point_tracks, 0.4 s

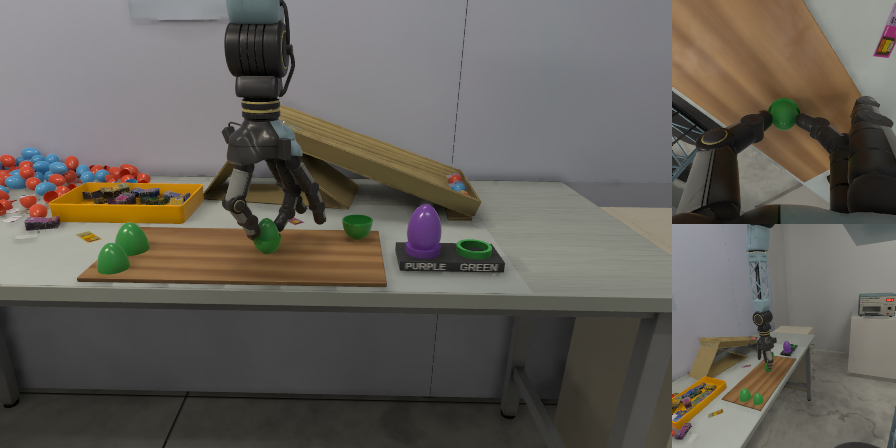R -118 -3 830, -1 93 36, 72 -25 64, 30, tips 0 -27 176, 30 101 174, 0 26 178, -30 94 177. Camera 355, 1 -94 -35
0: (262.2, 151.8, 0.786)
1: (253.4, 224.8, 0.814)
2: (277.3, 217.7, 0.846)
3: (0.000, -0.027, 0.176)
4: (0.030, 0.101, 0.174)
5: (0.000, 0.026, 0.178)
6: (-0.030, 0.094, 0.177)

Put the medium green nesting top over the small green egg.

0: (262.2, 151.7, 0.786)
1: (252.9, 224.9, 0.813)
2: (277.8, 217.4, 0.846)
3: (0.000, -0.028, 0.176)
5: (0.000, 0.027, 0.178)
6: (-0.030, 0.095, 0.176)
